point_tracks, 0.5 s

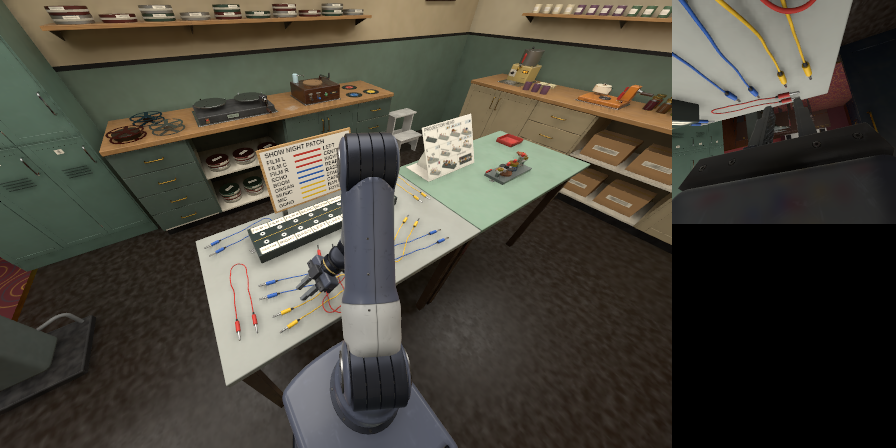R -109 220 726, -69 67 26, 43 67 -61, 29. Base. Head -31 45. Camera 762, 0 -70 -71
0: (326.8, 267.8, 0.696)
1: (298.9, 284.3, 0.741)
2: (304.1, 297.4, 0.711)
base: (0.000, 0.000, 0.000)
head: (-0.549, 0.787)

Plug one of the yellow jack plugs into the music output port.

0: (326.9, 271.3, 0.709)
1: (299.5, 287.6, 0.754)
2: (304.0, 300.4, 0.722)
